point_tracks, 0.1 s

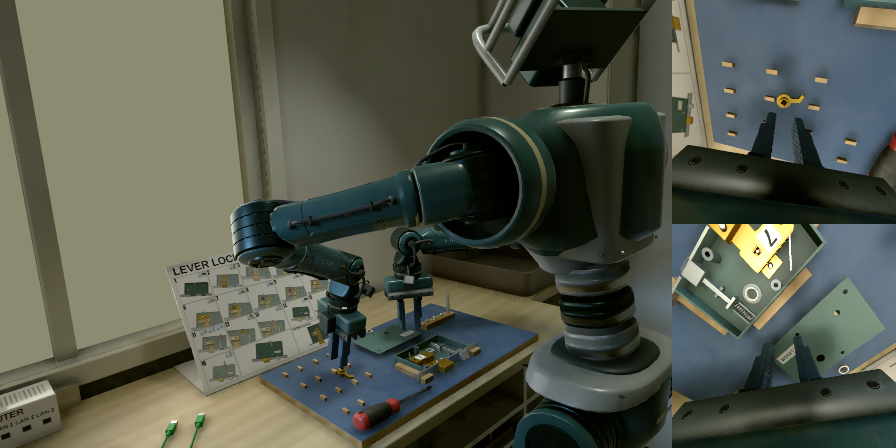R 182 245 1213, 8 98 18, -99 10 -11, 27. L 5 284 1053, -7 94 33, 57 31 -76, 22. Base. Camera 550, -7 -98 -19
0: (406.7, 275.7, 1.191)
1: (418.3, 321.5, 1.216)
2: (399.9, 323.8, 1.210)
10: (341.0, 306.4, 1.013)
11: (342.9, 361.4, 1.037)
12: (331.6, 351.3, 1.069)
base: (0.000, 0.000, 0.000)

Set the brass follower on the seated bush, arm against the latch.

0: (391.0, 273.8, 1.219)
1: (402.6, 319.9, 1.235)
2: (384.2, 319.4, 1.247)
10: (347.2, 307.1, 1.018)
11: (344.4, 361.5, 1.043)
12: (338.4, 349.5, 1.080)
